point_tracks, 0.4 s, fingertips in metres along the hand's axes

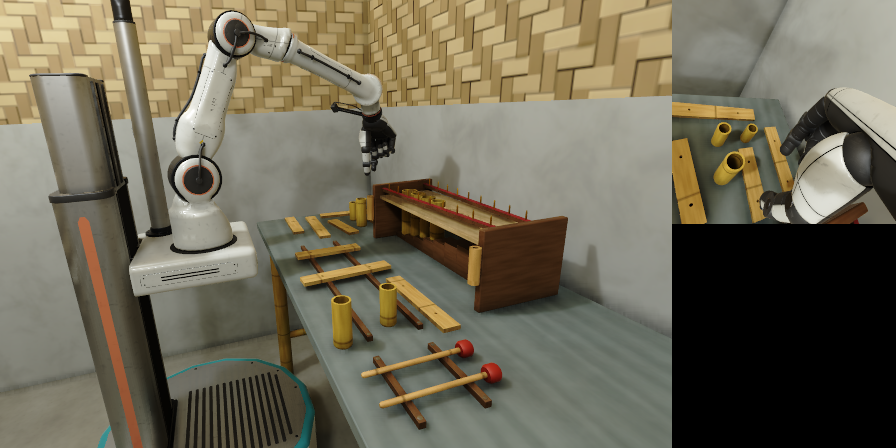R 123 -200 1353, -1 95 31, 37 -29 88, 35, tips 21 28 177, 21 105 178, 9 62 105, -14 57 94, -30 55 85. Base. Camera 434, -4 -96 -29
0: (371.0, 131.7, 1.316)
1: (367.5, 167.8, 1.329)
2: (372.0, 165.3, 1.377)
3 thumb: (0.021, 0.028, 0.177)
4 index: (0.021, 0.105, 0.178)
5 middle: (0.009, 0.062, 0.105)
6 ring: (-0.014, 0.057, 0.094)
7 little: (-0.030, 0.055, 0.085)
base: (0.000, 0.000, 0.000)

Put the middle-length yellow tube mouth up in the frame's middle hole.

0: (360.0, 147.2, 1.381)
1: (359.5, 181.5, 1.391)
2: (361.7, 178.6, 1.442)
3 thumb: (0.021, 0.027, 0.177)
7 little: (-0.030, 0.055, 0.084)
